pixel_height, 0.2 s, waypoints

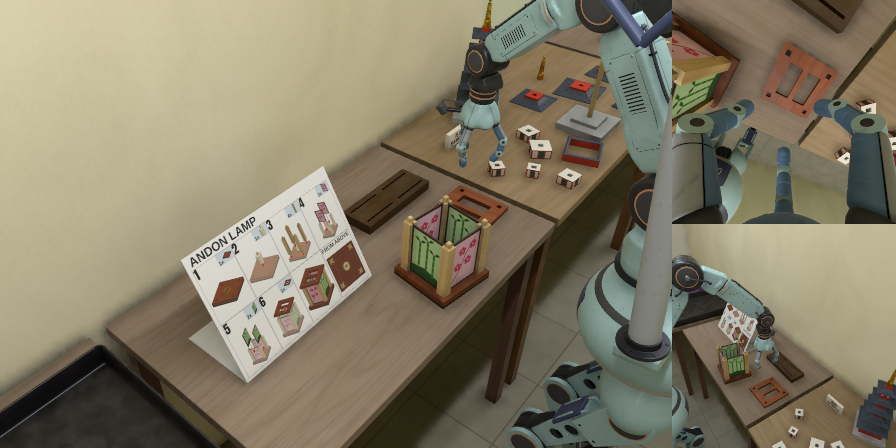R 323 896 1355, -1 100 -2, 68 2 73, 76, tips 0 -46 147, 40 23 147, -40 23 147. Base. Camera 1104, -1 63 77, 100 2 0

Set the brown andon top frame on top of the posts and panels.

R475162161501497499501t500500500i500500500m500500500
